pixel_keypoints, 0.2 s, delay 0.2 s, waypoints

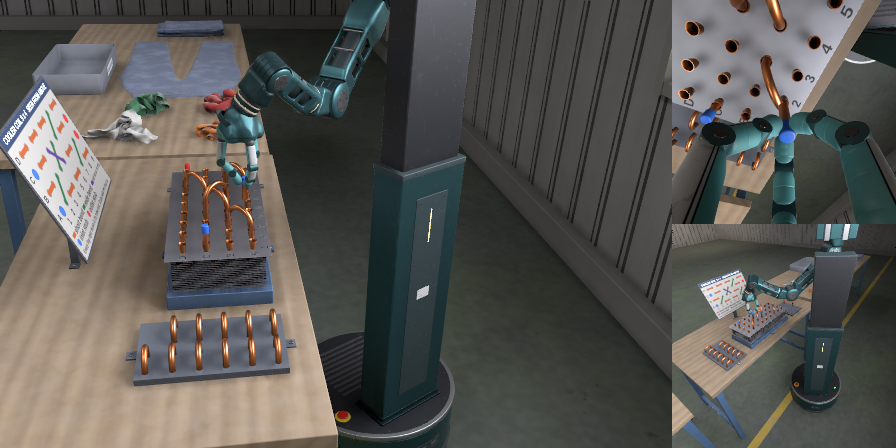R -202 -99 1514, 0 90 43, 100 -3 6, 10, tips 0 -11 152, 13 7 152, -12 7 152. Base. Camera 869, 3 -89 -46

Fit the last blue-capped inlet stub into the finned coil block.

R408372482407452483416451483t500509495i486493492m514494492 B500500500
